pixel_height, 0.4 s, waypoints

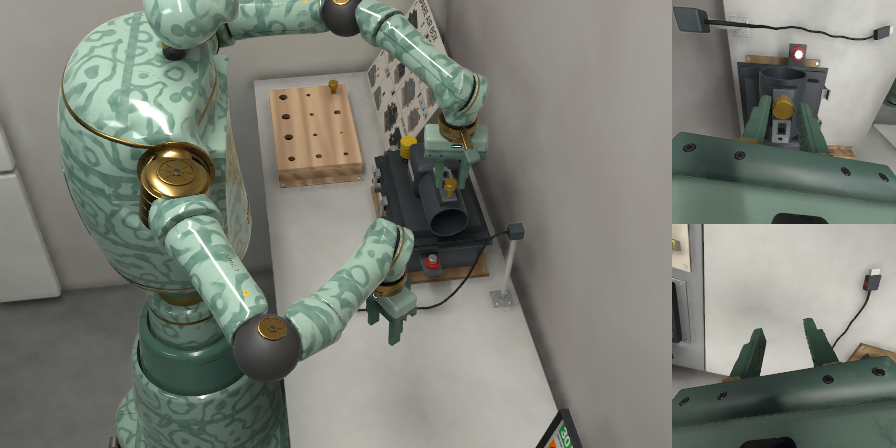R 75 1216 928, 1 100 -1, -61 1 79, 46. L 209 1122 1203, -1 100 -1, -100 -1 4, 32. Base. Camera 1397, -1 72 70, 100 1 0

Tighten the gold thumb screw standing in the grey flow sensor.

R383327181 L450180276500500500468 B500500500
